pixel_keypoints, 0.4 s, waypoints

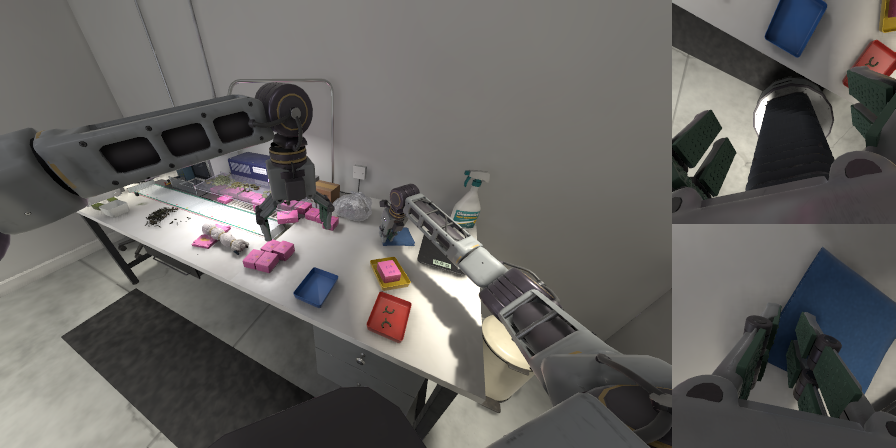R 208 45 926, -8 59 80, 97 -14 20, 19. L -83 10 484, 0 83 56, 94 -19 27, 112. Camera 1351, 0 -83 -56

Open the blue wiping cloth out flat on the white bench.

R557490504545518504553515504 L454427500490497500429514500
